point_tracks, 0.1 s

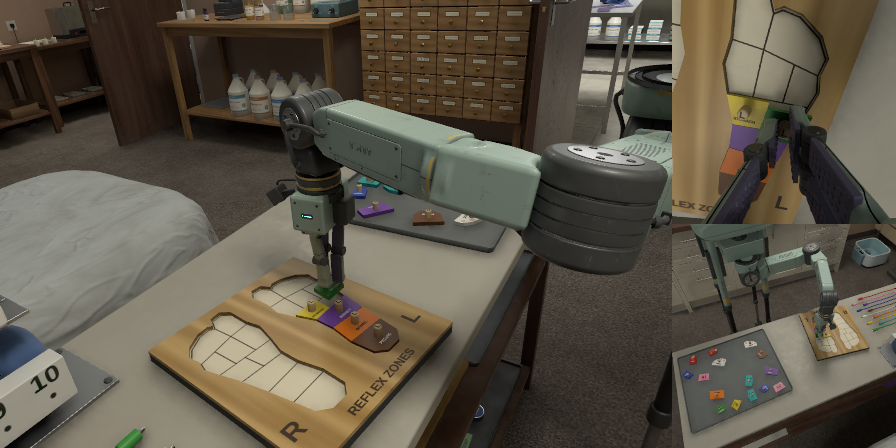R -13 76 781, 7 88 47, 43 -45 78, 10. Base. Camera 503, -7 -88 -47
0: (320.0, 202.7, 0.724)
1: (322.0, 277.5, 0.769)
2: (330.6, 267.4, 0.792)
base: (0.000, 0.000, 0.000)

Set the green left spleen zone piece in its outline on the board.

0: (320.6, 209.5, 0.729)
1: (324.0, 281.8, 0.778)
2: (329.7, 274.8, 0.794)
